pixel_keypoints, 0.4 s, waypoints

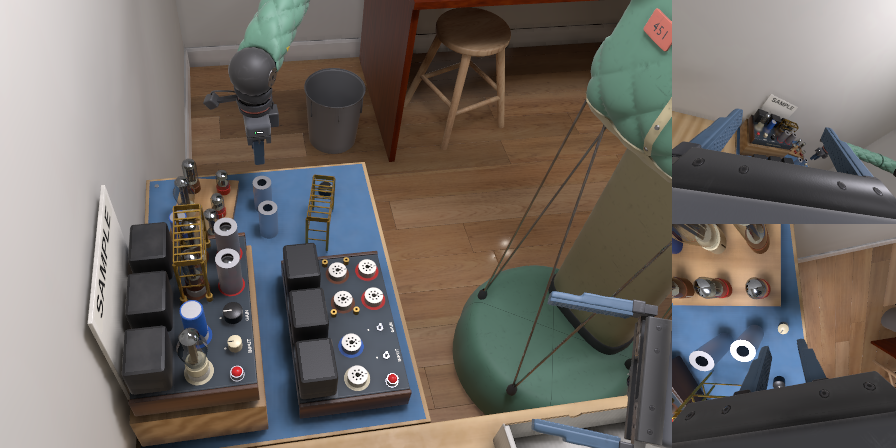R -165 -154 1335, -5 62 78, -20 -77 60, 37. L 208 132 601, -96 -16 22, 21 -95 25, 110. Base. Camera 1061, 4 -62 -78

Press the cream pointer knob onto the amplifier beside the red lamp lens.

R419334508 L849744500724605500707808500 B500500500
